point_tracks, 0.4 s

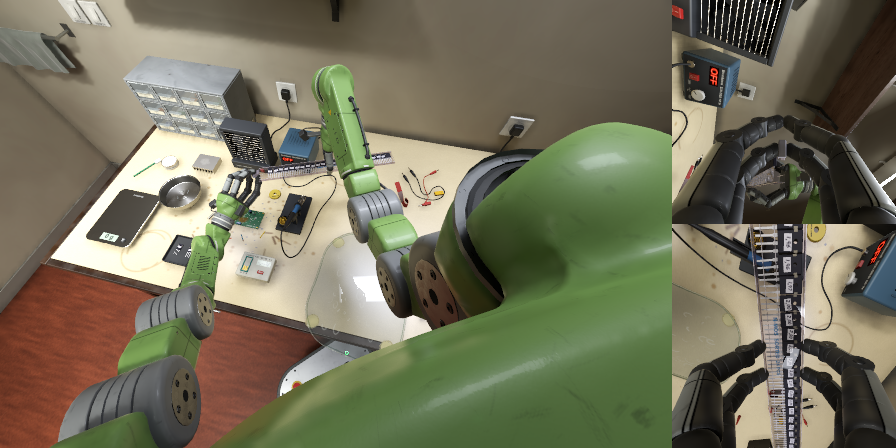R -7 -183 818, 0 49 87, -17 -86 49, 37, tips 18 -27 146, 18 26 145, -18 26 146, -18 -27 146. L -261 -152 815, 39 -88 26, -36 -41 -84, 0, tips 18 5 146, 18 -8 146, -18 -10 146, -18 8 146. Head -32 60. Camera 842, 0 -49 -87
0: (332.4, 131.8, 0.714)
1: (334.4, 170.0, 0.805)
2: (331.3, 155.9, 0.832)
3: (0.018, -0.027, 0.146)
4: (0.018, 0.026, 0.145)
5: (-0.018, 0.026, 0.146)
6: (-0.018, -0.027, 0.146)
10: (229.7, 207.4, 0.783)
11: (247.0, 171.1, 0.807)
12: (251.1, 174.8, 0.823)
13: (0.018, 0.005, 0.146)
14: (0.018, -0.008, 0.146)
15: (-0.018, -0.010, 0.146)
16: (-0.018, 0.008, 0.146)
head: (-0.552, 1.052)

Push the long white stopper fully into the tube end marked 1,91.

0: (332.1, 131.7, 0.714)
1: (333.7, 168.1, 0.808)
2: (331.4, 157.7, 0.828)
3: (0.018, 0.010, 0.127)
4: (0.018, -0.023, 0.114)
5: (-0.018, -0.023, 0.114)
6: (-0.018, 0.022, 0.118)
10: (230.0, 207.2, 0.783)
11: (247.3, 170.9, 0.806)
12: (251.5, 174.7, 0.823)
13: (0.018, 0.003, 0.145)
14: (0.018, -0.004, 0.145)
15: (-0.018, -0.006, 0.144)
16: (-0.018, 0.004, 0.145)
